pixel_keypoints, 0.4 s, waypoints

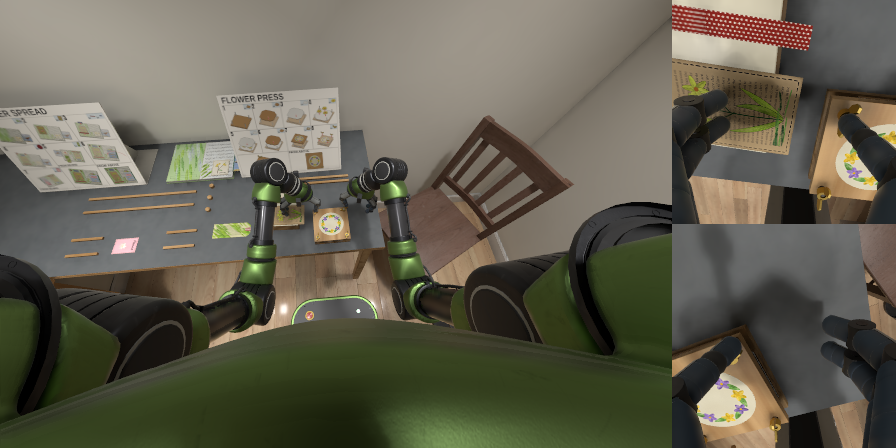R 81 -67 832, 0 41 91, 98 16 -7, 64, tips 0 -44 146, 12 38 146, -12 37 147. L -127 -51 816, -7 41 91, 99 -5 10, 88, tips 0 53 145, 12 -52 147, -12 -52 147. Base. Camera 782, 0 -41 -91

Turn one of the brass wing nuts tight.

R518458484505481486526486486t500506499i500500500m500500500 L466456527481482527448483515t500510500i500500500m500499500 B500500500
